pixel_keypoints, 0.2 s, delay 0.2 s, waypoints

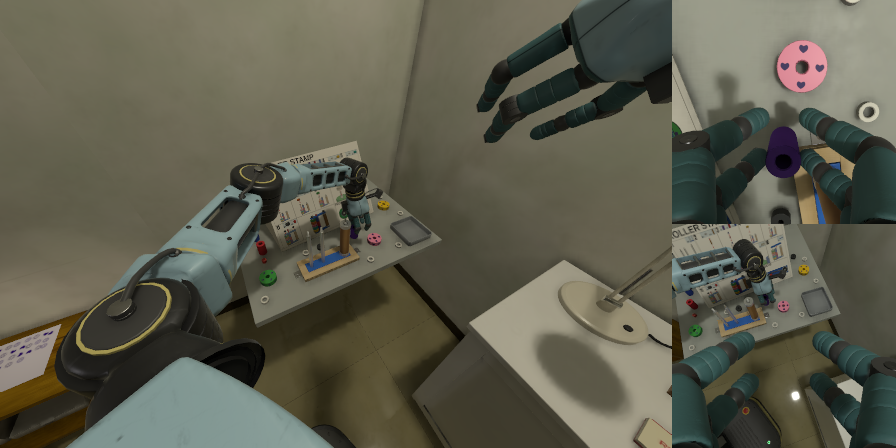R 199 -119 246, -10 14 98, 99 -10 12, 42, tips 19 -29 131, 19 29 131, -19 29 131, -19 -28 131. L 83 6 791, 16 70 69, 30 63 -72, 21, tips 19 18 131, 19 -19 131, -19 -21 132, -19 20 132. Base. Head 40 41. Camera 606, 0 -75 -66

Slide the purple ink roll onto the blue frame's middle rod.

R860148508655340504700336503i500500500m500499499r500500500 L520435438526486439521473451t500500500i500500500m500505498r500496498 B500500500
